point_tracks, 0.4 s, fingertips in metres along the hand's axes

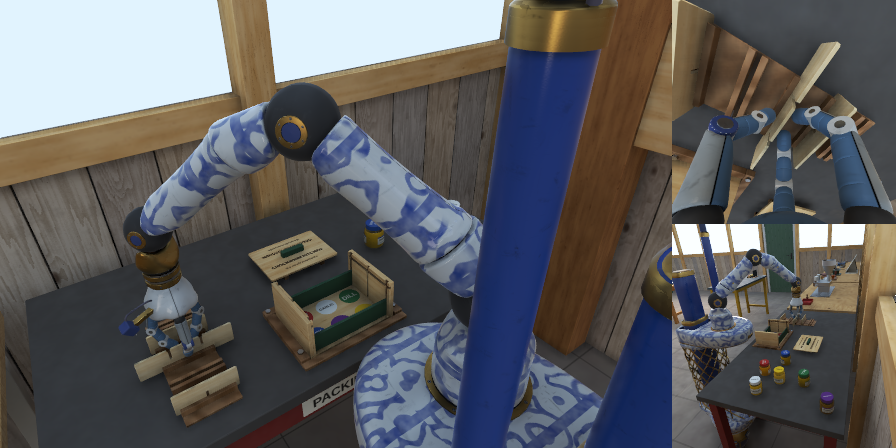R -285 222 846, 5 86 52, -55 -41 73, 23, tips 0 -20 147, 16 9 146, -17 10 146. Base. Camera 660, -5 -85 -52
0: (167.7, 291.8, 0.784)
1: (186.7, 348.5, 0.830)
2: (179.8, 334.9, 0.861)
3 thumb: (0.000, -0.020, 0.147)
4 index: (0.016, 0.009, 0.146)
5 middle: (-0.017, 0.010, 0.146)
base: (0.000, 0.000, 0.000)

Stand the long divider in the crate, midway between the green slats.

0: (167.7, 292.4, 0.785)
1: (185.7, 347.0, 0.835)
2: (180.9, 337.3, 0.857)
3 thumb: (0.000, -0.012, 0.146)
4 index: (0.010, 0.006, 0.147)
5 middle: (-0.011, 0.006, 0.147)
